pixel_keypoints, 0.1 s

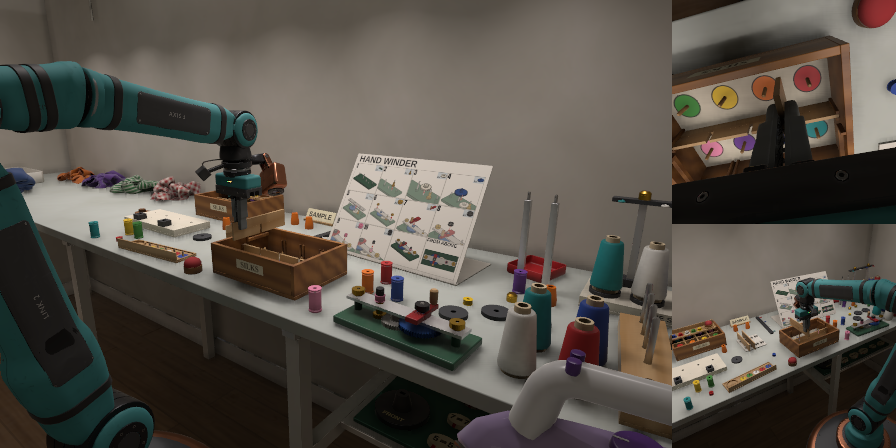R -230 0 1086, 0 96 27, -79 -16 59, 4. Base. Camera 1220, -1 -96 -26

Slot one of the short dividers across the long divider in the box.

R398435496406509504401506500 B500500500
